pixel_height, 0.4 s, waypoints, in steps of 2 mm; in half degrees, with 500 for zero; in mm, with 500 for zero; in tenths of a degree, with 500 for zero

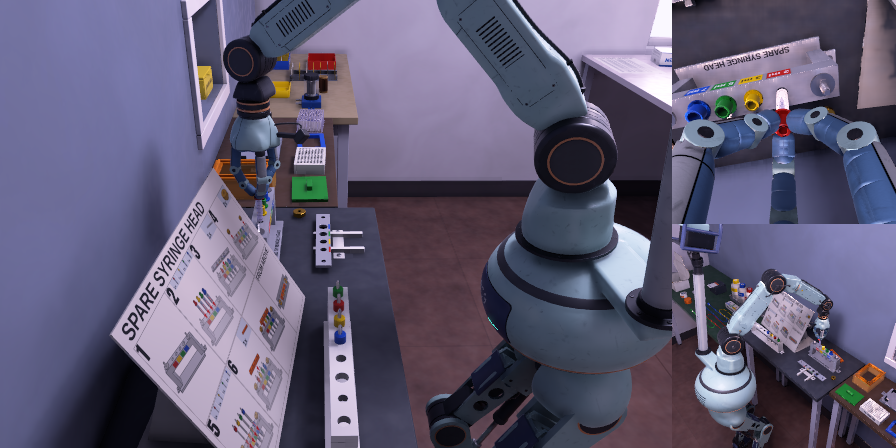R -147 486 987, 0 100 -3, -65 -2 -76, 7, tips 0 -12 146, 10 5 147, -10 5 146. Base. Camera 1452, 1 49 87, 100 -1 0

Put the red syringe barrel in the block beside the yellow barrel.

R258206463500500500493t500508496i490493495m510495494 B500500500
